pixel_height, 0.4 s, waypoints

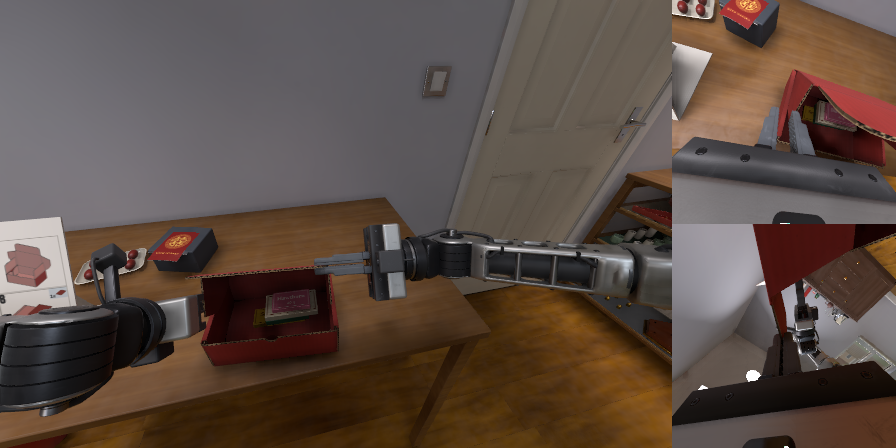R -21 270 281, -99 -1 -12, 8 74 -67, 2. L -239 343 257, -10 70 71, 98 -6 19, 16. Base. Head -14 34. Camera 493, 0 56 83, 100 0 0

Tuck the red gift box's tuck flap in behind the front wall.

R323296178583501510498 L162325143463516477500 B499500500 E500500
